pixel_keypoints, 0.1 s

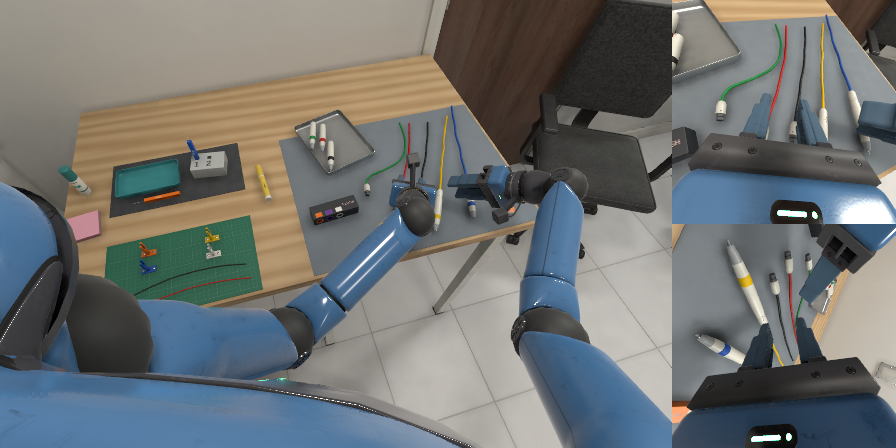R 294 -89 841, -66 -8 74, -60 -54 -59, 34. L 184 -102 861, 16 -40 90, 98 16 -10, 38. Camera 752, 0 -53 -85

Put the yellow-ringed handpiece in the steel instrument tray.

R675446498627454498618432496 L594482486602459487579451488
